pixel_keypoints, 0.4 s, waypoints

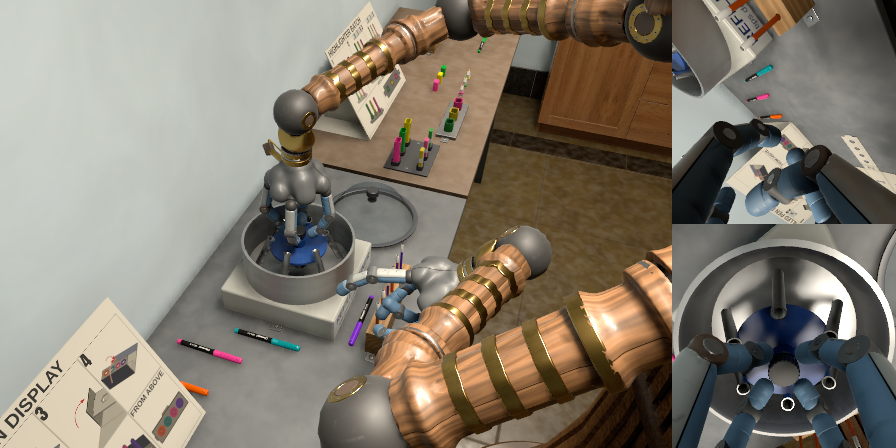R -80 10 1300, -2 76 65, 99 13 -11, 38, tips 0 -29 179, 29 0 179, 0 29 178, -29 0 179. L 83 170 1079, -71 45 55, 69 62 37, 47, tips 0 -31 133, 17 0 179, 0 -97 179, -17 0 179. Base. Camera 1829, 2 -76 -65

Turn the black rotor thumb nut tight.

R461438500446503500477508500t500501500i500500500m500500500r501500500 L600603500t500500500i500500500m500500500r500500500 B500500500
